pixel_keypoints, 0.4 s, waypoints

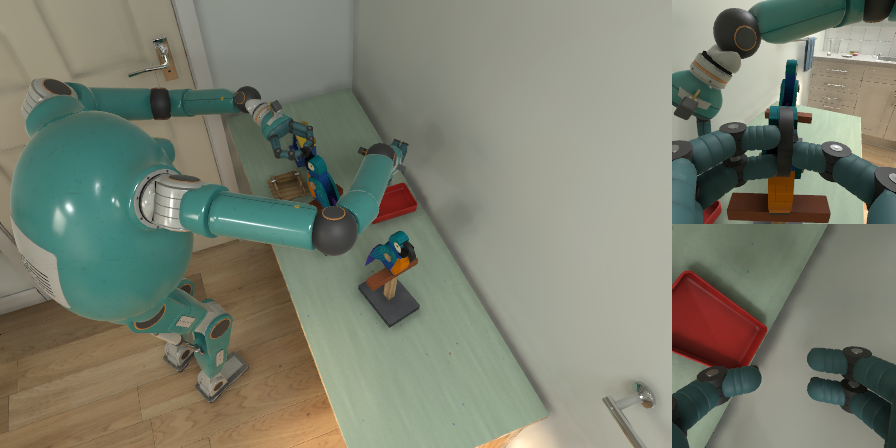R 161 -159 1445, 24 -3 97, 37 -92 -12, 31, tips 0 -24 129, 12 24 131, -12 24 130. L -78 -180 1323, 68 65 -34, -73 56 -39, 5, tips 0 12 129, 12 -10 130, -12 -10 130. Base. Camera 1249, -1 -60 -80

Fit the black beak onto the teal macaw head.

R551407500552428500561398500t500500500i500500500m500500500 L439351499467396500472390498t500493497i500508495m500508496
